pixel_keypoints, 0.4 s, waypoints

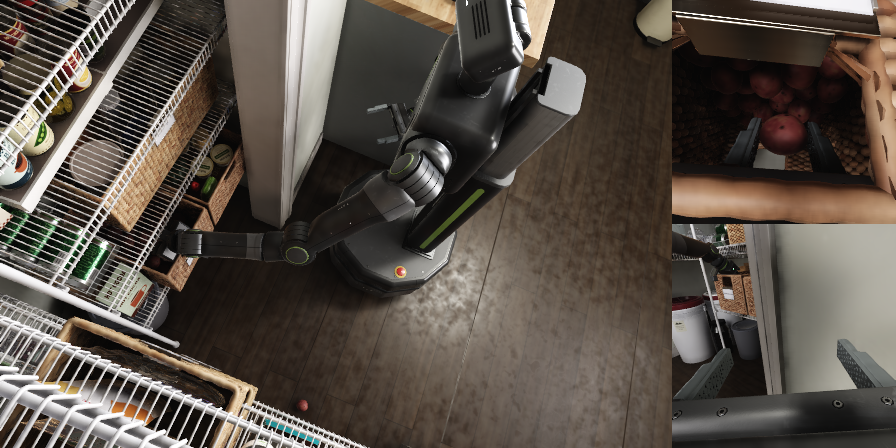R 137 -342 1564, -96 24 -14, -27 -93 27, 110. L -542 44 1341, -77 -4 64, -35 87 -36, 46. Camera 1930, 13 -34 -93

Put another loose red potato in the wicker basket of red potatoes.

R570342500543377500533329500 L341524501313539498327502503
